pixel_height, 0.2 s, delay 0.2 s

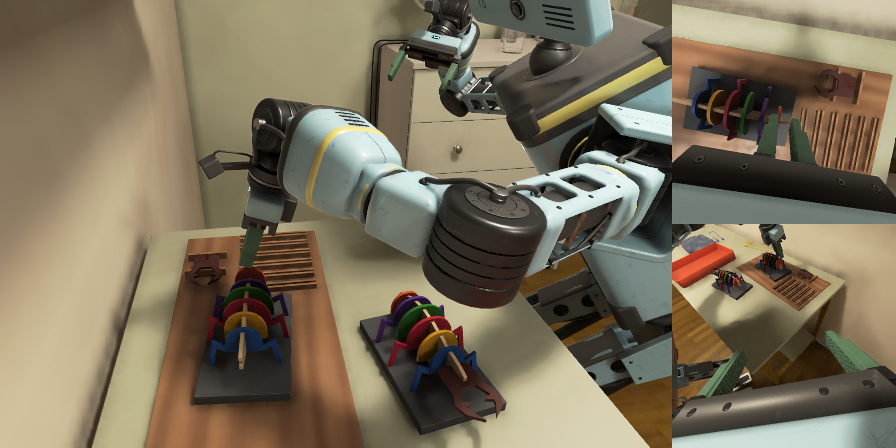R 181 251 1098, -44 60 -66, -87 -13 47, 110. L -129 402 625, -31 95 -2, -7 0 100, 16. Base. Camera 519, 0 49 87, 100 -1 0

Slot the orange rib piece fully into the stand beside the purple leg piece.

R416080268 L246257104499500501500 B500500500
